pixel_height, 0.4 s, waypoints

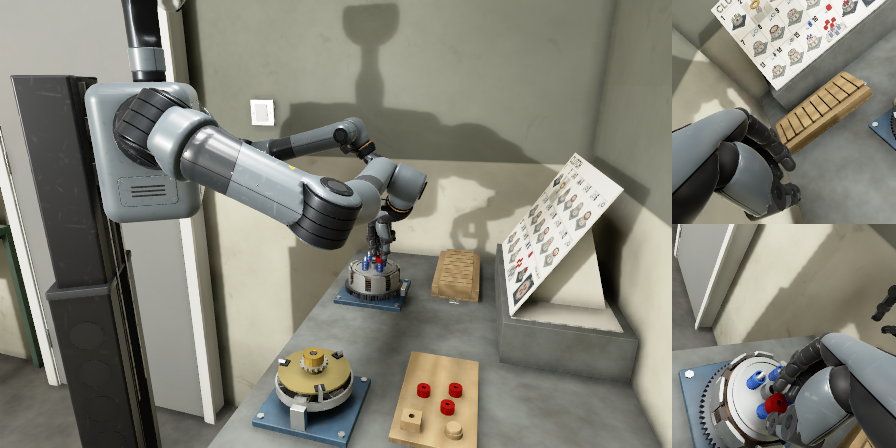R 105 400 1033, 1 100 -1, -33 1 94, 22, tips 16 28 123, 25 66 125, 6 66 124, -13 40 66. L 139 319 1284, 0 100 1, -96 0 30, 13, tips 17 -32 124, 25 -62 124, 6 -61 124, -13 -40 66. Base. Camera 524, 0 30 95, 100 1 0

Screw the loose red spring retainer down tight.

R379253121501470501494t500504500i500497500m500497500r500500500 L383197204500500500501t500500500i500500500m500500500r500500500 B500500500
